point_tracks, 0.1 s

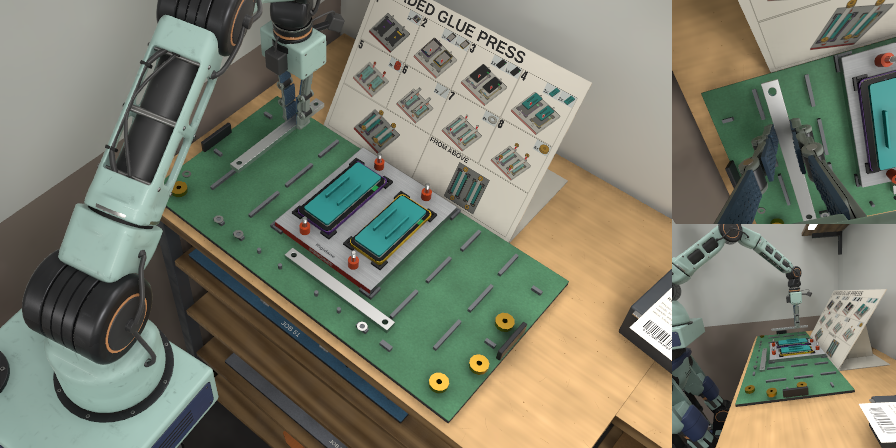R -71 -197 1491, -1 62 79, 75 53 -40, 19. Base. Camera 1137, 1 -62 -78
0: (293.0, 59.7, 1.396)
1: (287.0, 106.6, 1.499)
2: (303.2, 117.1, 1.483)
base: (0.000, 0.000, 0.000)

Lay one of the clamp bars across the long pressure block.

0: (317.5, 75.0, 1.373)
1: (311.8, 123.3, 1.473)
2: (324.2, 131.3, 1.461)
